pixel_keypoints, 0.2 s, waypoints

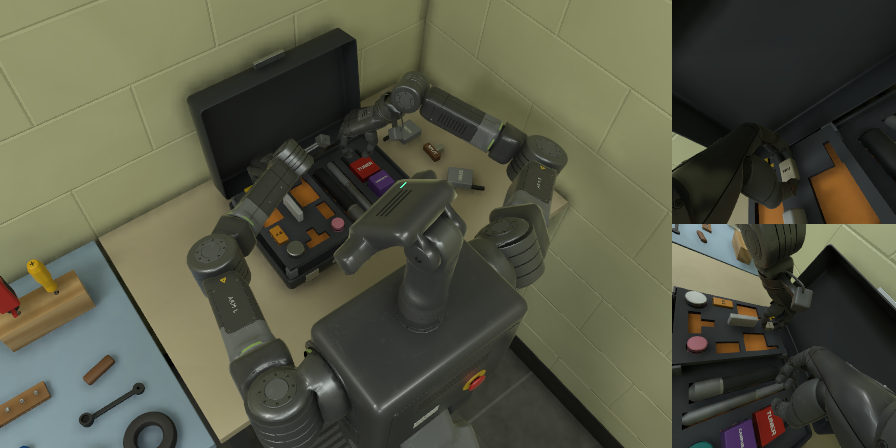R 51 -170 1476, 0 57 82, -99 -13 8, 20, tips 15 29 124, 23 65 125, 6 64 125, -10 40 66, -21 39 59. L -149 -96 1509, 0 57 82, 65 63 -43, 27, tips 15 -23 124, 24 -65 125, 7 -66 125, -10 -42 56, -22 -42 51. Base. Camera 1268, 0 -57 -82

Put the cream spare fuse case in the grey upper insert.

R522339500531394500511391500t500500500i500500500m500500500r500500500l500500500 L434391501442445503434434498t502484496i499508498m499506498r500500500l501501501 B500500500
